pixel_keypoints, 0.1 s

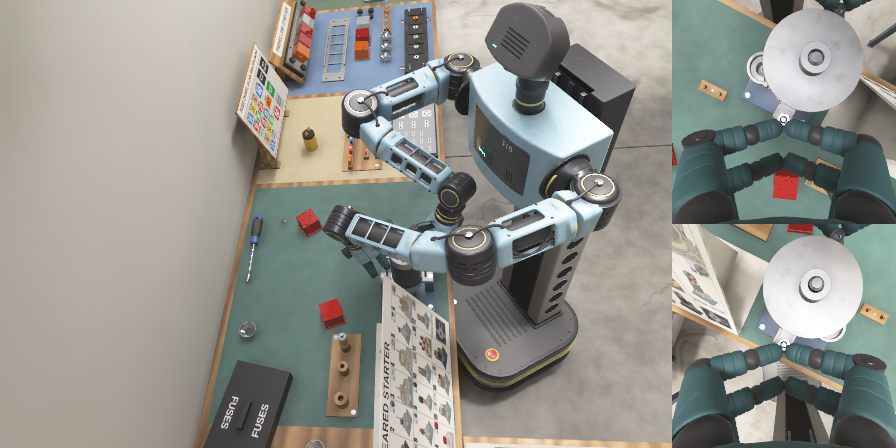R 242 75 1358, -13 68 73, -38 -71 59, 1, tips 19 -8 110, 19 9 110, -19 7 109, -19 -7 109. L 107 94 1371, 43 43 80, 37 72 -59, 1, tips 19 8 110, 19 -9 110, -19 -7 109, -19 7 109. Base. Camera 2124, -16 -58 -80

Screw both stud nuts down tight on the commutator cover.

R610504491595549499594542496t500502498i500497497m500498498r500502498 L520516509540553505540546501t500498498i500504497m500502498r500498498 B500500500
